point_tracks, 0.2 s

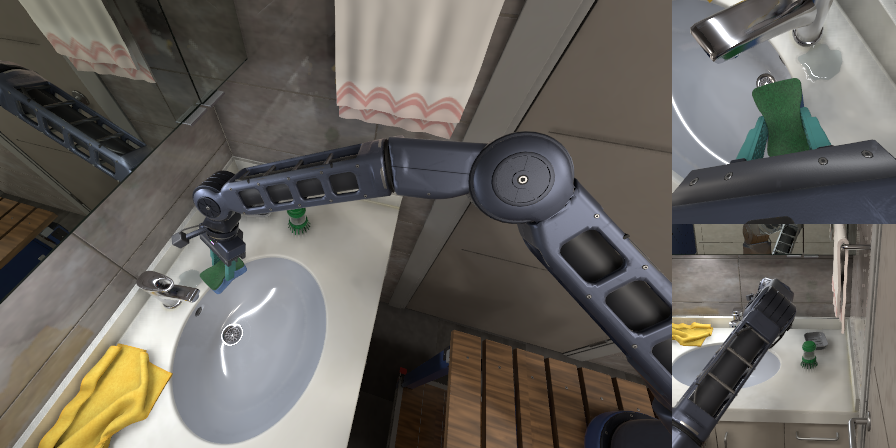R -281 110 699, -23 75 62, -74 -55 38, 45. Camera 1553, 0 -57 -82
0: (221.2, 232.5, 0.624)
1: (229.9, 275.6, 0.687)
2: (214.5, 259.6, 0.711)

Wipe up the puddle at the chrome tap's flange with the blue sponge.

0: (219.1, 239.3, 0.648)
1: (227.6, 280.2, 0.711)
2: (213.1, 264.9, 0.735)
